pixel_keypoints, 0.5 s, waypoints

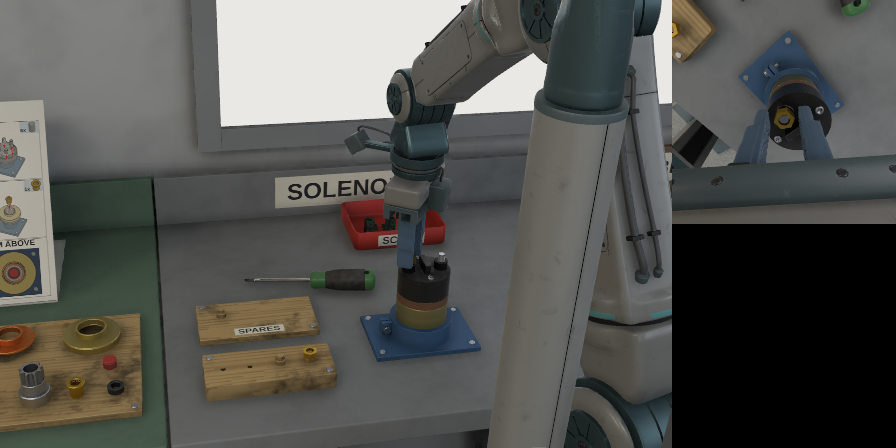R 100 39 1195, -3 88 47, 39 -42 82, 27. Base. Camera 730, 3 -88 -47

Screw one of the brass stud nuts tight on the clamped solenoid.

R578421500584551504560531497 B500500500
